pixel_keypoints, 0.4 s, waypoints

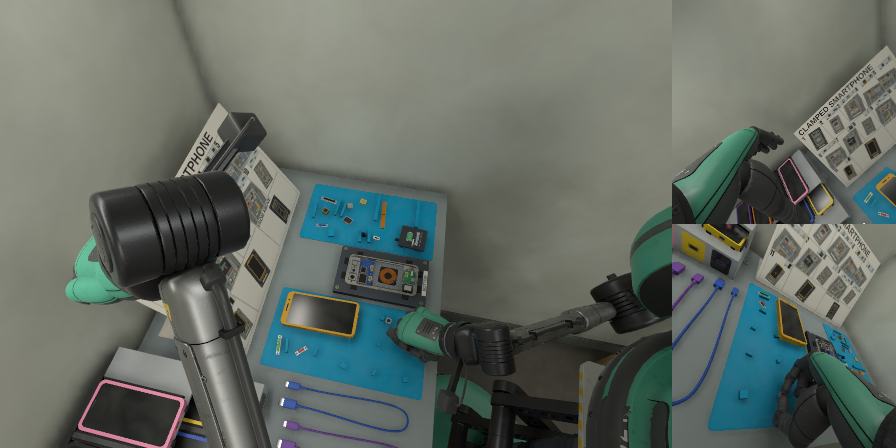R 143 249 742, 0 55 84, -80 -49 33, 0, tips 18 35 106, 19 56 107, 7 44 71, -10 40 62, -21 39 57. L -178 66 394, 1 55 83, 94 29 -20, 96, tips 15 12 123, 21 -106 124, 4 -106 125, -13 -107 122, -28 -104 102. Base. Camera 1617, -1 -55 -84

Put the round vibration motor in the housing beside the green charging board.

R585616493578654494569646494t500503499i500497499m500500496r500500497l500501497 L273498500 B500500500
